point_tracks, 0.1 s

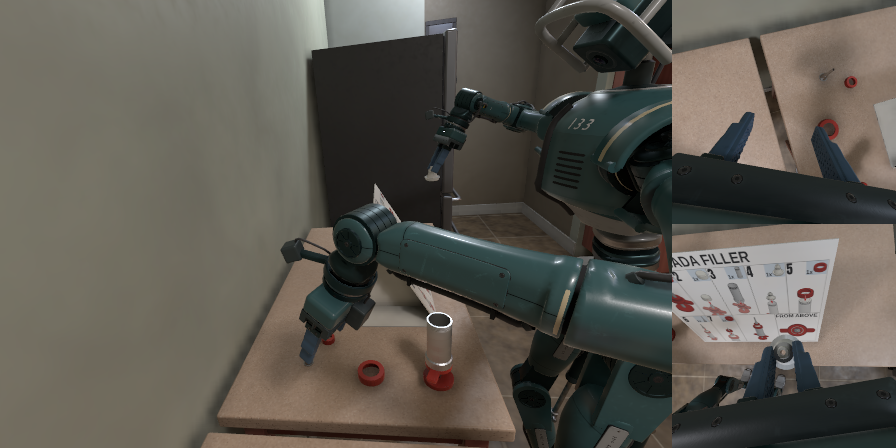R 300 -173 996, -39 87 30, -8 -35 93, 21. L -18 174 500, -26 78 57, 57 -35 74, 69. Base. Camera 555, -10 -93 -36
0: (452.2, 129.3, 0.960)
1: (435.2, 168.0, 0.977)
2: (430.4, 165.5, 1.015)
10: (344.3, 283.5, 0.432)
11: (339.5, 319.6, 0.533)
12: (304.5, 355.1, 0.467)
base: (0.000, 0.000, 0.000)

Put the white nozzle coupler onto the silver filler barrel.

0: (452.2, 129.3, 0.960)
1: (433.9, 167.4, 0.987)
2: (431.5, 166.1, 1.006)
10: (344.4, 283.4, 0.432)
11: (339.5, 319.5, 0.533)
12: (304.5, 355.0, 0.467)
base: (-0.006, 0.027, -0.033)
